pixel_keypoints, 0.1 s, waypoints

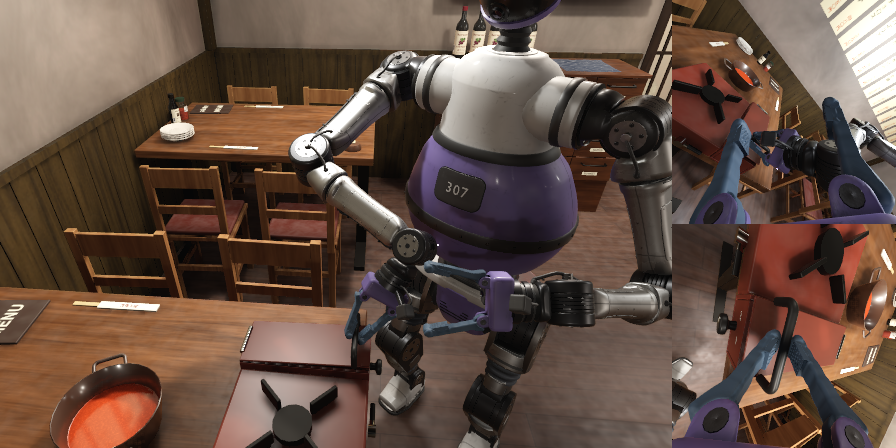R 40 217 847, -52 83 21, -85 -48 -20, 10. L 156 122 692, -99 -1 13, -1 -99 -14, 90. Camera 782, 0 -84 -55

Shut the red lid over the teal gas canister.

R553592503525667502516662505 L660677570589665566589695563
